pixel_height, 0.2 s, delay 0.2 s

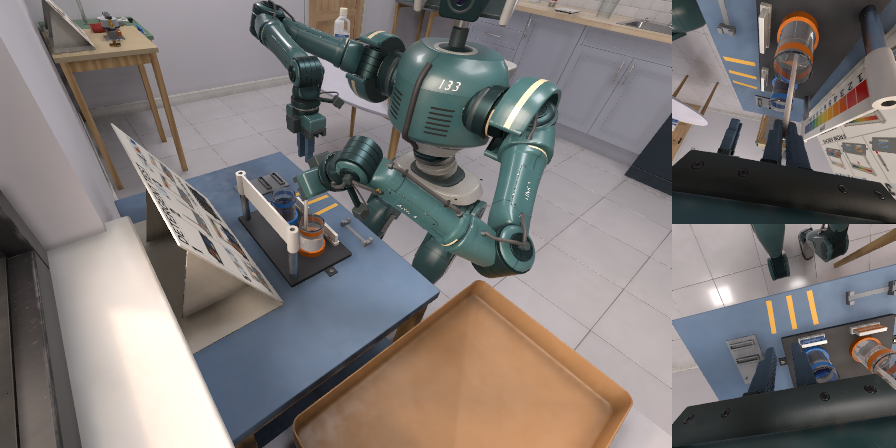R -51 454 770, 0 100 0, 60 0 -80, 22. L -35 421 573, -43 70 56, -79 0 -61, 7. Base. Camera 599, 4 67 74, 100 -7 0

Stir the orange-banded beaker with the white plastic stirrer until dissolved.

R305154145 L315195178500500500493 B500500500
